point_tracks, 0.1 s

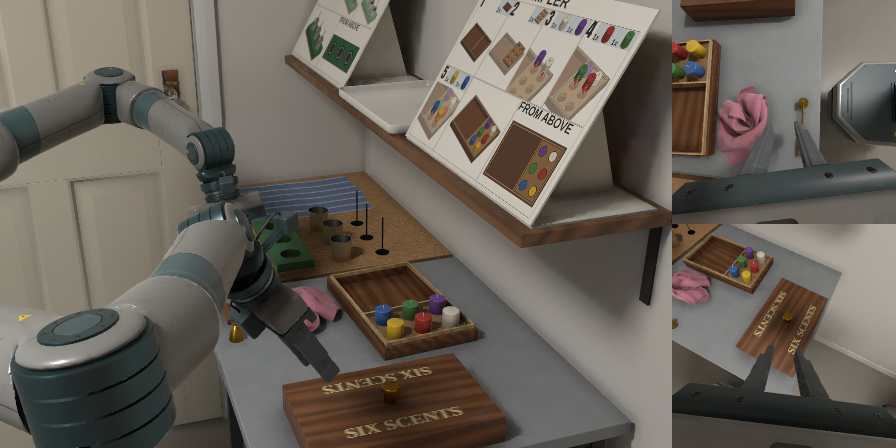R -25 185 1074, 43 65 63, 61 31 -73, 38. L -166 115 1475, 23 96 13, -87 26 -41, 38. Base. Camera 751, -1 -92 -39
0: (273.3, 309.1, 0.998)
1: (303.8, 352.0, 1.095)
2: (329.6, 371.0, 1.052)
10: (228.6, 222.7, 1.459)
11: (229.9, 290.5, 1.463)
12: (259.2, 281.1, 1.487)
base: (0.000, 0.000, 0.000)

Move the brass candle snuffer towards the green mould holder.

0: (273.3, 309.2, 0.998)
1: (303.8, 352.1, 1.095)
2: (329.5, 371.1, 1.052)
10: (218.7, 224.1, 1.471)
11: (210.5, 290.3, 1.481)
12: (241.8, 285.5, 1.496)
